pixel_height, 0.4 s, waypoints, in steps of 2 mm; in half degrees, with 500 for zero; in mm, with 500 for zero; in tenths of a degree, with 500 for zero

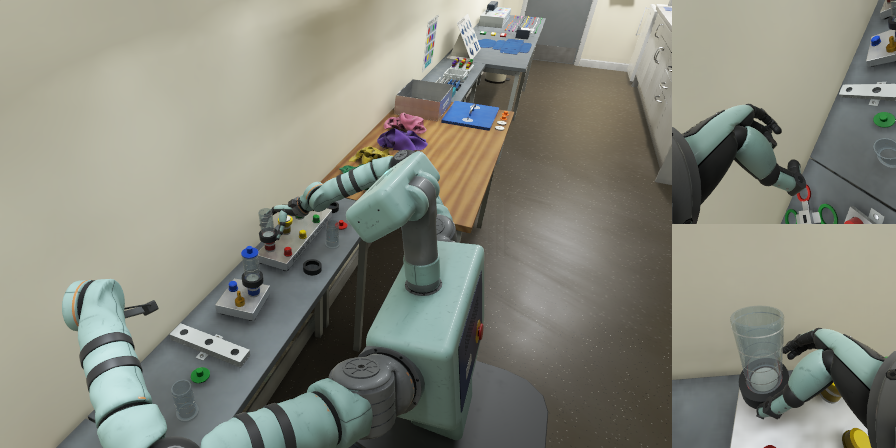R -198 862 1247, -51 77 -39, -60 0 80, 74, tips 8 -6 103, 17 80 105, 3 80 105. L -413 687 613, 0 100 0, 64 0 -77, 29, tips 13 -11 91, 13 -68 92, 5 -36 62. Base. Camera 1764, 1 56 83, 100 -2 0

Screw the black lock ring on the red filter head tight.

R273234451500501500493t507506502i500500500m500500500 L108342538500500500499t500500500i500499500m500500500 B500500501
